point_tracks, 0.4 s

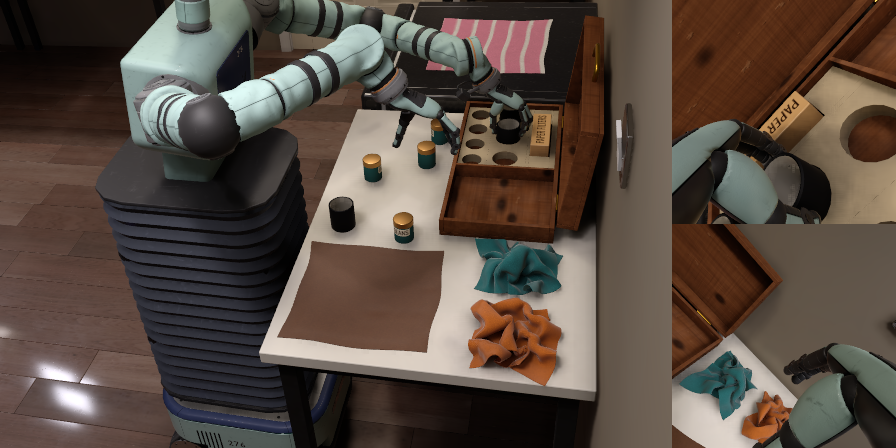R 153 -136 1412, 10 77 62, 97 8 -25, 81, tips 13 -10 103, 18 89 104, 3 90 105. L 390 -211 1861, 10 78 62, -97 -7 24, 44, tips 13 -8 105, 18 -65 106, 4 -66 106. Base. Camera 1087, -10 -77 -62
0: (422.1, 81.3, 1.337)
1: (395.4, 141.6, 1.424)
2: (453.8, 144.8, 1.399)
3: (0.013, -0.010, 0.103)
4: (0.018, 0.089, 0.104)
5: (0.003, 0.090, 0.105)
10: (510.2, 82.3, 1.786)
11: (493.8, 128.7, 1.868)
12: (522.9, 130.0, 1.853)
13: (0.013, -0.008, 0.105)
14: (0.018, -0.065, 0.106)
15: (0.004, -0.066, 0.106)
base: (0.000, 0.000, 0.000)

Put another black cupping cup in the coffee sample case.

0: (422.1, 81.4, 1.337)
1: (395.3, 141.7, 1.424)
2: (453.8, 144.9, 1.399)
10: (510.2, 83.3, 1.787)
11: (493.6, 129.6, 1.870)
12: (523.1, 130.9, 1.854)
13: (0.013, -0.007, 0.105)
14: (0.018, -0.066, 0.106)
15: (0.004, -0.067, 0.106)
